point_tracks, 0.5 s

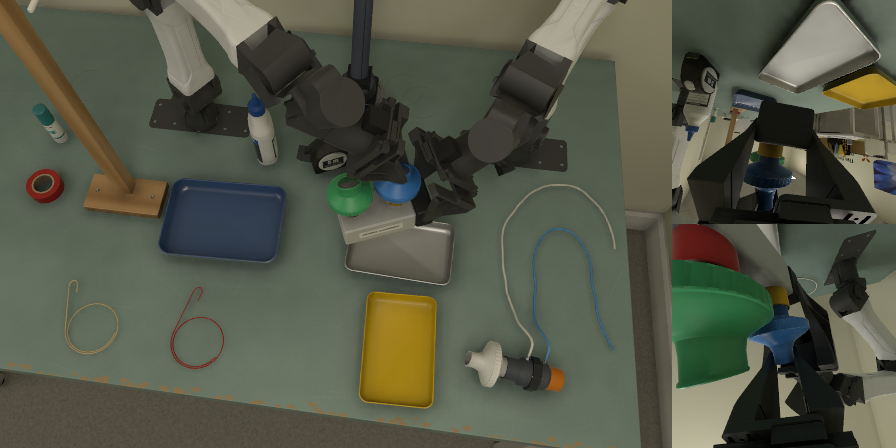R 93 -76 880, 85 32 41, 15 -90 40, 24. L 137 -40 958, -73 47 50, 25 86 -45, 64. Camera 982, -2 -42 -91
0: (327.9, 139.2, 0.831)
1: (397.2, 183.9, 0.871)
2: (400.5, 157.6, 0.889)
10: (486.8, 158.0, 0.897)
11: (430.5, 220.6, 0.939)
12: (413.9, 176.0, 0.976)

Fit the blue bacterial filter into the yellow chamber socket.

0: (325.0, 148.8, 0.826)
1: (395.7, 188.7, 0.869)
2: (397.7, 168.3, 0.883)
10: (485.8, 166.7, 0.893)
11: (427.7, 225.8, 0.937)
12: (413.7, 186.0, 0.970)
